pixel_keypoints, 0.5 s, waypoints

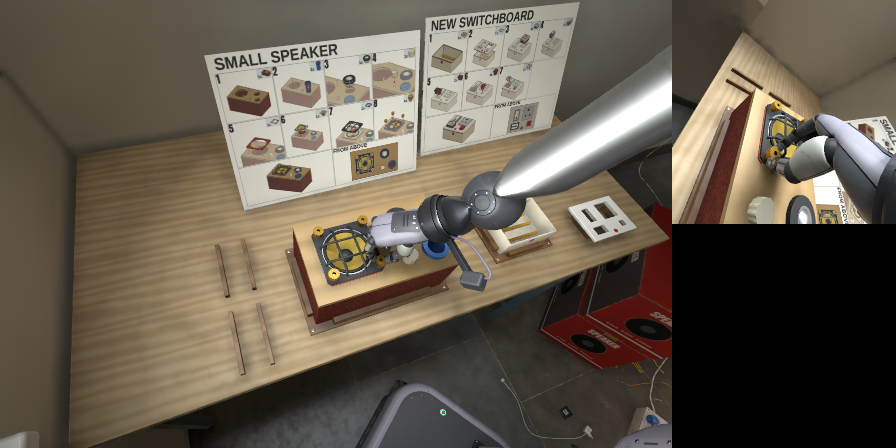R 72 55 546, -10 52 85, -98 -20 1, 4, tips 12 27 104, 13 49 105, 6 38 52, -8 36 47. Base. Camera 630, 9 -52 -85

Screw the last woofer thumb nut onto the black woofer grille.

R561491498551553498534548498t500495500i500505500m500500500r500500500 B500500500
